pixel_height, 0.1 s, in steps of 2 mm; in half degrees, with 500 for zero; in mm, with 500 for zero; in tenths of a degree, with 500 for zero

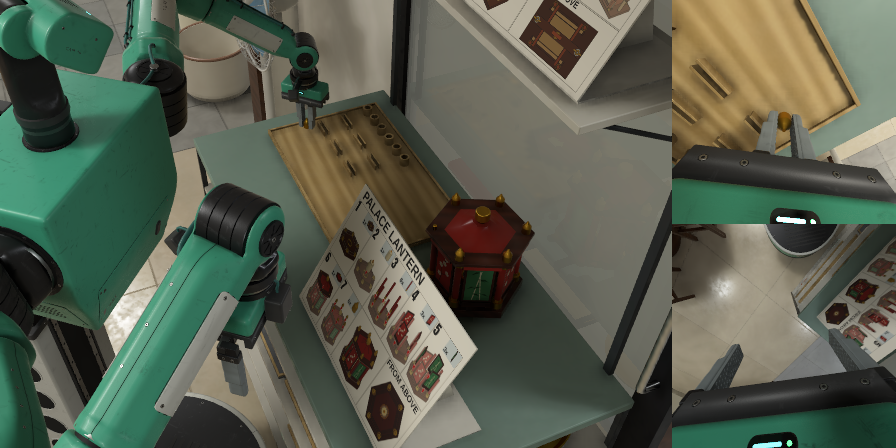R -110 756 562, 0 100 0, 31 0 95, 110. L -97 1177 1580, 0 100 0, -91 0 42, 17. Base. Camera 2064, -1 70 72, 100 2 0

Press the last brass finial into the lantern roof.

R257345654500500500500 L314120457500500500483 B500500500
